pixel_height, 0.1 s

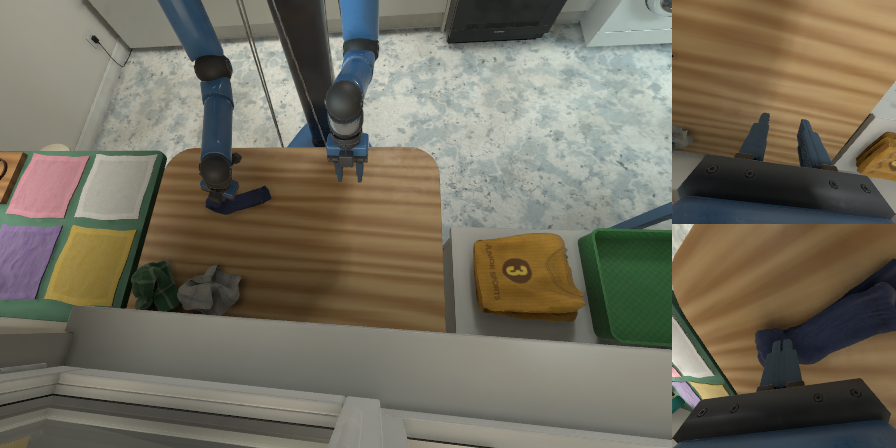R -468 841 395, -38 92 11, 88 40 -26, 2. L -48 709 372, -3 97 -24, 100 0 -9, 41. Base. Camera 1028, -11 94 32, 99 12 0

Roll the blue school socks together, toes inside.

R221194190500500498504 L349174319 B500500500
